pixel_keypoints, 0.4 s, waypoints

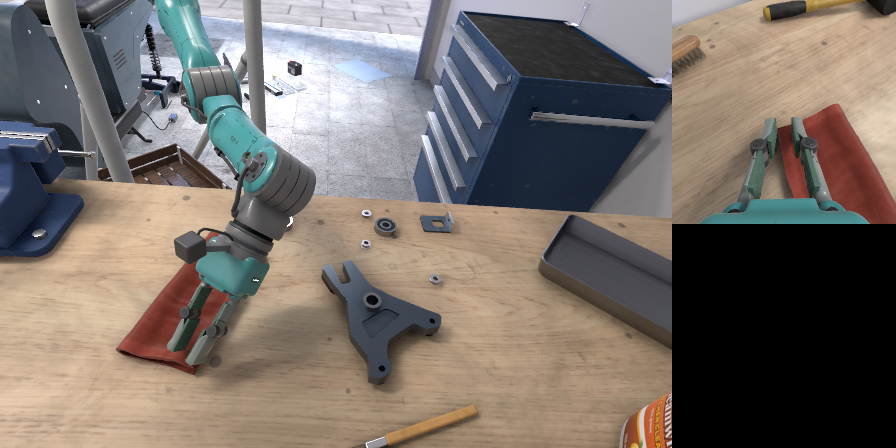R -181 151 469, -47 88 -8, -85 -42 33, 19. Camera 1491, 9 -73 -68

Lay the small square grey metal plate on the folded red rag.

R403531481368674480345649480
